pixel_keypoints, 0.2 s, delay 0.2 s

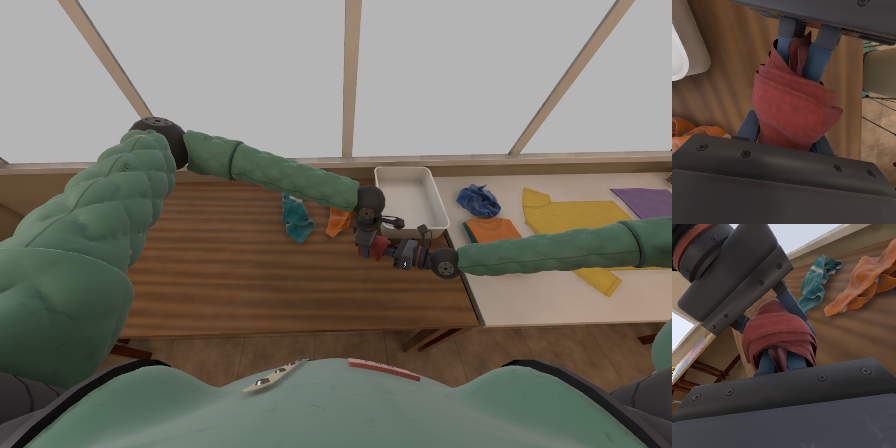R 124 72 716, -89 -18 43, 46 -37 80, 9. L 110 79 736, 13 65 75, -42 72 -55, 49. Base. Head 0 52. Camera 795, 0 -61 -79

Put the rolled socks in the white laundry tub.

R580547493539536490543528501 L531499502528545506535524498 B500500500 E500499
